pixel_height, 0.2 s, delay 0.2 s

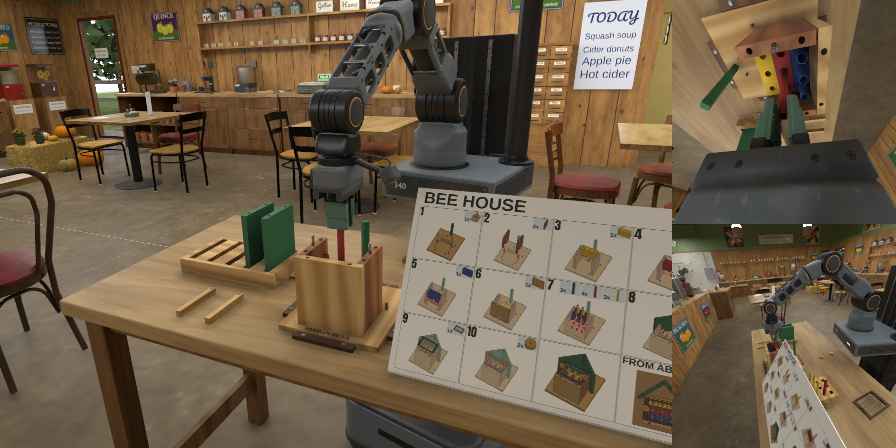R 0 265 781, 0 100 1, -42 1 -91, 12. Base. Camera 468, -1 33 94, 100 3 0

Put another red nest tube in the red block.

R340230182500500500498 B500500500
